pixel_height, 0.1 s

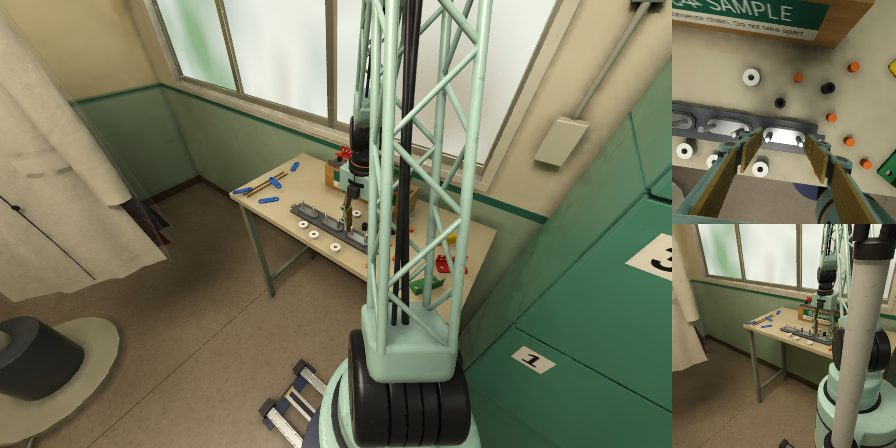R 80 604 628, 0 100 1, 79 0 -61, 82. Base. Camera 665, 0 68 73, 100 0 0

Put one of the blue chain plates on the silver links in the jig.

R354218092501491500500 B500500500
